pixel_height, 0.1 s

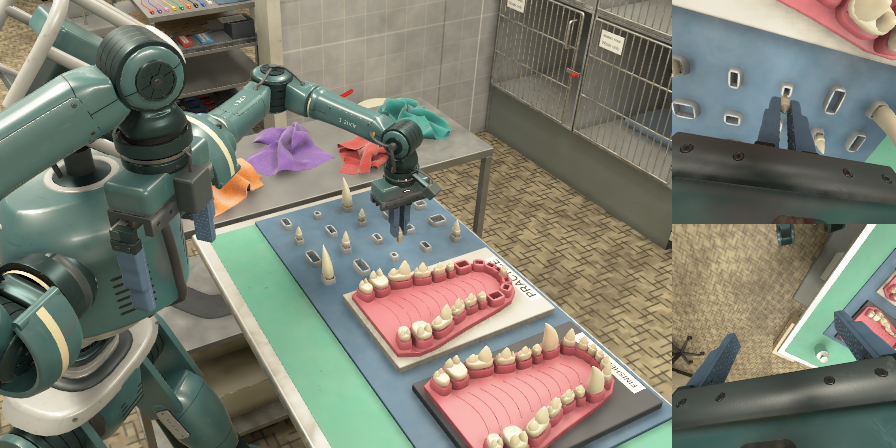R -169 433 565, 0 100 0, 35 0 94, 110. L 120 823 1179, 0 100 0, -89 1 -45, 10. Base. Camera 910, -1 57 82, 100 1 0

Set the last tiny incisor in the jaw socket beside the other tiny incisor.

R175261477 L420228101500497500490 B500500500
